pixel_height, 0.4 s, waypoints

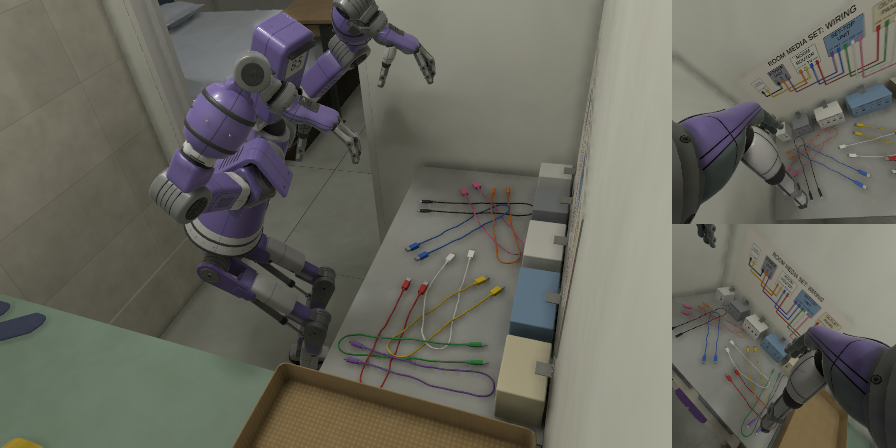R -99 539 908, 0 100 0, 99 0 -11, 96, tips 15 -12 123, 21 106 124, 4 106 125, -13 107 122. L 91 532 1193, 0 100 0, -99 0 11, 96, tips 15 12 123, 21 -106 124, 4 -106 125, -13 -107 122. Base. Camera 1015, -9 62 78, 99 15 0

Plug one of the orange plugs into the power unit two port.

R328153476500500501500 L406080482500500501500 B592540394
